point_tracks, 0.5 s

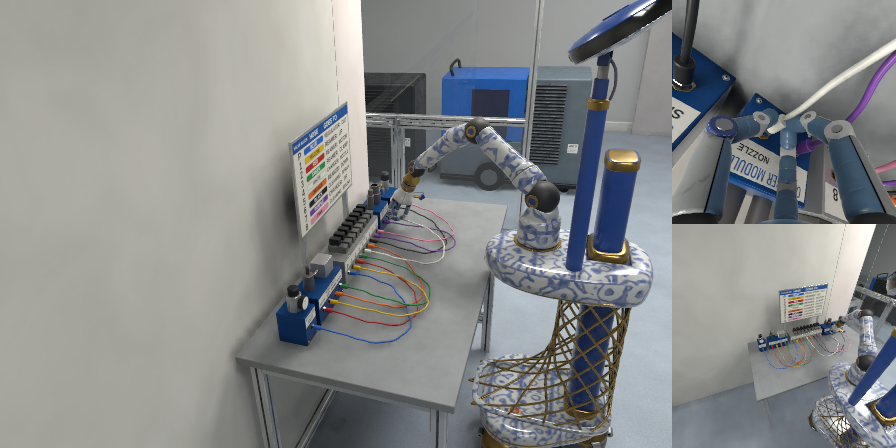R 254 -31 2364, -30 78 55, -21 51 -84, 7, tips 0 -15 146, 6 7 143, -4 8 142. Base. Camera 1928, -7 -89 -45
0: (403.6, 193.5, 2.298)
1: (393.9, 214.3, 2.375)
2: (393.1, 217.4, 2.353)
3: (0.000, -0.015, 0.146)
4: (0.006, 0.007, 0.143)
5: (-0.004, 0.008, 0.142)
base: (0.000, 0.000, 0.000)

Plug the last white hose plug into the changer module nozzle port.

0: (398.0, 191.7, 2.304)
1: (390.3, 212.2, 2.389)
2: (389.0, 217.5, 2.349)
3: (0.000, 0.016, 0.125)
4: (-0.023, -0.013, 0.115)
5: (0.020, -0.012, 0.118)
